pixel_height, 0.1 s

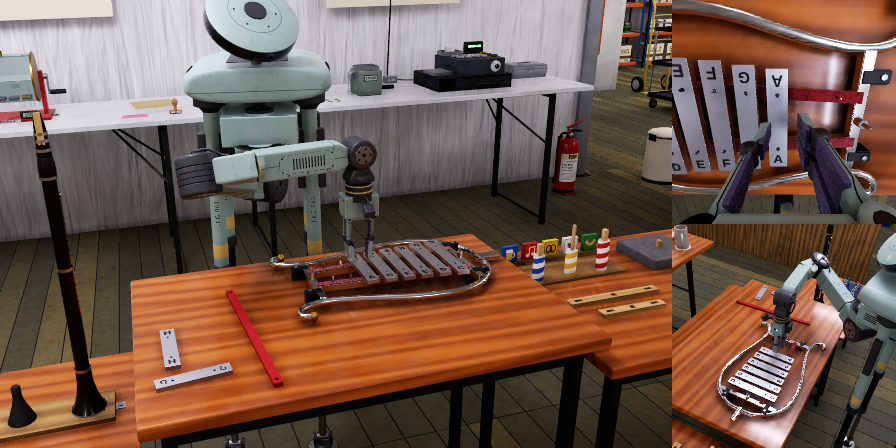R 43 636 1495, 0 100 0, -96 0 -29, 33. Base. Camera 719, -1 35 94, 100 2 0

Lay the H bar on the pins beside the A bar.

R343248103500500500499 B500500500
